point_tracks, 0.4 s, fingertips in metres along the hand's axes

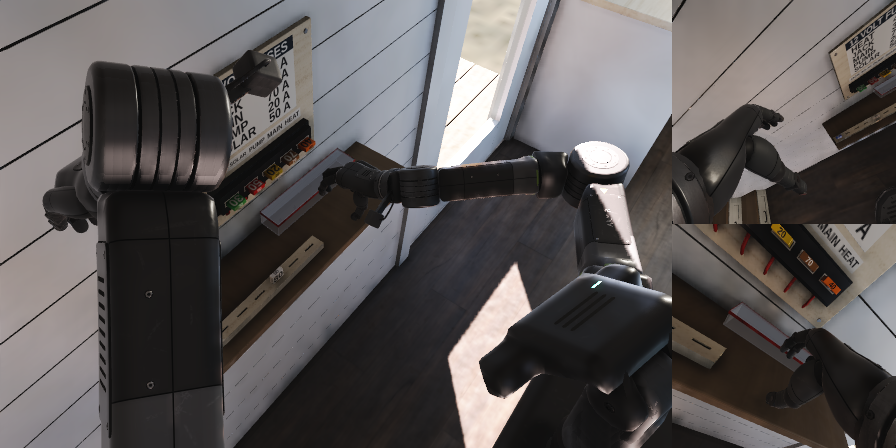R 9 -46 1153, -28 42 86, -73 -68 9, 67, tips 15 5 125, 24 89 126, 6 85 126, -10 40 66, -21 39 59. L -176 12 505, -1 63 77, 79 48 -38, 96, tips 15 12 123, 21 -106 124, 4 -106 125, -13 -107 122, -28 -104 102. Base. Camera 906, 1 -63 -77
0: (357.4, 172.3, 1.050)
1: (354.5, 214.9, 1.149)
2: (324.2, 187.1, 1.157)
3 thumb: (0.015, 0.005, 0.125)
4 index: (0.024, 0.089, 0.126)
5 middle: (0.006, 0.085, 0.126)
6 ring: (-0.010, 0.040, 0.066)
7 little: (-0.021, 0.039, 0.059)
10: (102.3, 137.9, 0.412)
11: (187.0, 268.1, 0.483)
12: (104.2, 206.6, 0.527)
13 thumb: (0.015, 0.012, 0.123)
14 index: (0.021, -0.106, 0.124)
15 middle: (0.004, -0.106, 0.125)
16 ring: (-0.013, -0.107, 0.122)
17 little: (-0.028, -0.104, 0.102)
base: (0.000, 0.000, 0.000)

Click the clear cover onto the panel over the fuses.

0: (343.2, 151.9, 1.039)
1: (352.2, 202.1, 1.125)
2: (319.0, 178.4, 1.149)
4 index: (0.024, 0.088, 0.126)
5 middle: (0.006, 0.088, 0.126)
6 ring: (-0.010, 0.040, 0.065)
10: (102.2, 137.9, 0.412)
11: (186.9, 268.1, 0.482)
12: (104.1, 206.8, 0.527)
base: (0.000, 0.000, 0.001)
